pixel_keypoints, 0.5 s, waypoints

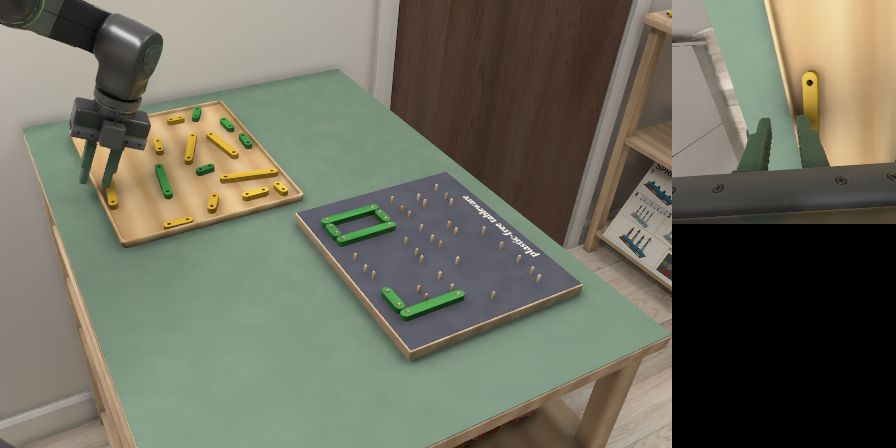R -385 -76 1121, -38 82 44, 86 14 49, 24. Base. Camera 654, 3 -81 -59

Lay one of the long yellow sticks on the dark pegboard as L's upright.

R283339506246431503275440504 B500500500
